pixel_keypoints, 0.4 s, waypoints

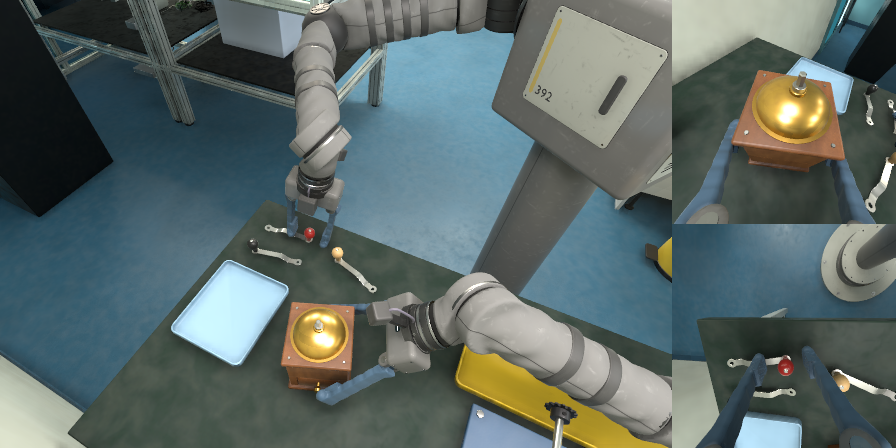R -57 19 797, -13 60 79, 94 32 -9, 56. L -6 203 606, -76 37 54, 8 -76 64, 124. Camera 644, -1 -64 -77

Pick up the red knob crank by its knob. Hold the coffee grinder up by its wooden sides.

R477456500455503500489521500 L556665502497628501489760501
